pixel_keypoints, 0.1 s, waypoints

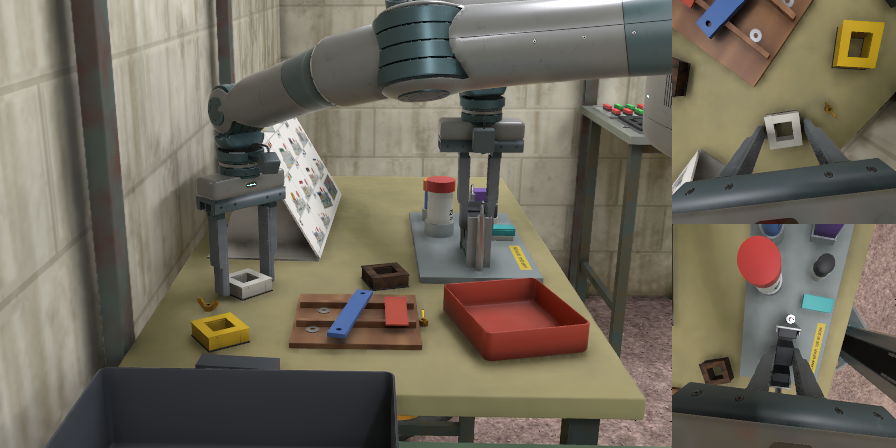R 228 -5 1320, 0 95 30, 100 1 -4, 30. L -137 84 1226, 1 96 28, -73 20 -65, 73. Base. Camera 454, 0 -96 -29

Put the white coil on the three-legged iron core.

R642387500626493500650494501 L406467499391589506427572494 B500500500
